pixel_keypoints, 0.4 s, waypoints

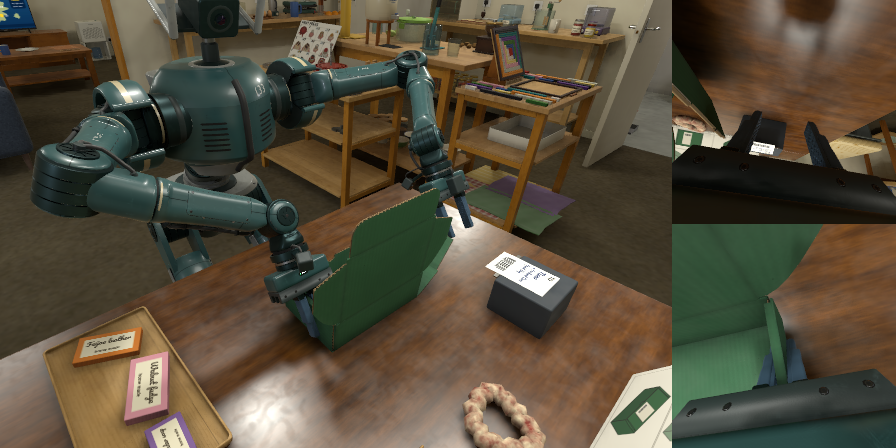R -33 186 710, 34 94 9, -77 33 -54, 9. L 279 8 897, 36 93 5, 77 -33 55, 60. Base. Camera 1314, 2 -84 -54

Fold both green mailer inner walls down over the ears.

R458557496485646492476654499 L603430500 B500500500
